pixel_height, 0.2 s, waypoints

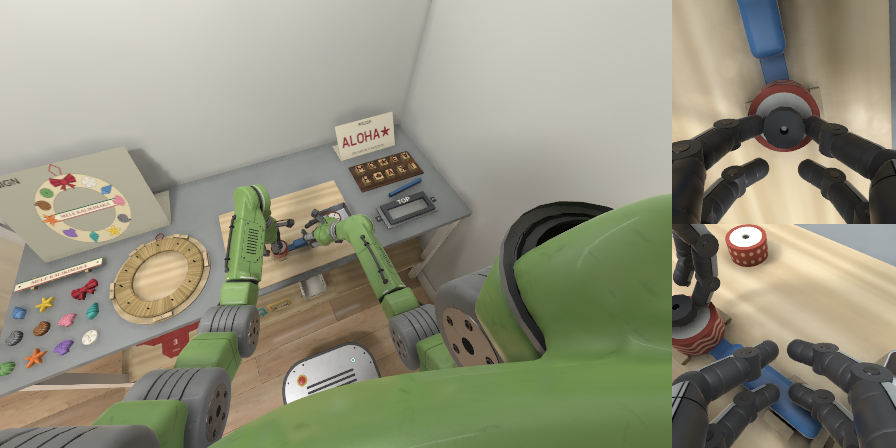R -94 770 442, -62 69 36, 50 0 87, 5, tips 18 -11 146, 18 10 147, -18 11 147, -18 -11 147. L -215 767 388, 0 100 0, 15 0 -99, 26, tips 19 21 147, 18 -21 147, -18 -19 147, -18 19 146. Base. Camera 832, 0 85 53, 100 0 0

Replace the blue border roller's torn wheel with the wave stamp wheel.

R309232058500500500501t500500500i500500500m500500500r500499501 L272244064500515500483t500485494i500520492m500517493r500483493 B500500500
